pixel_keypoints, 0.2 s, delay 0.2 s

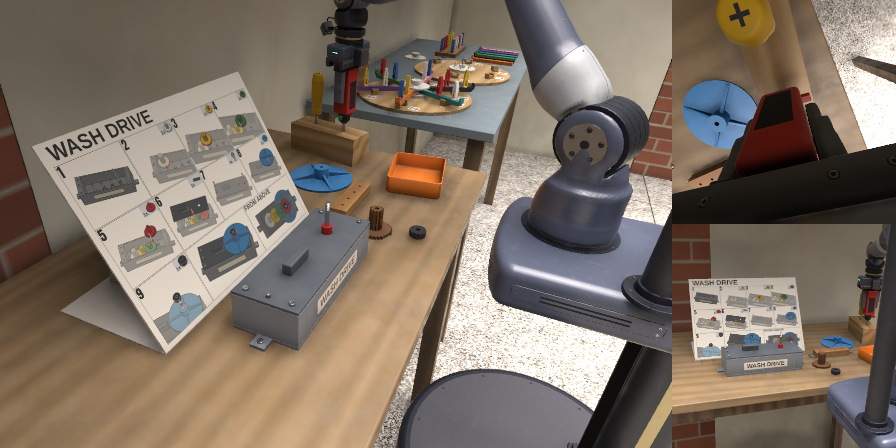R 23 -305 1166, -6 85 52, 57 -41 72, 43. Base. Camera 493, 4 -86 -51

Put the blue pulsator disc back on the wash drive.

R512230501498314494519303508 B500500500
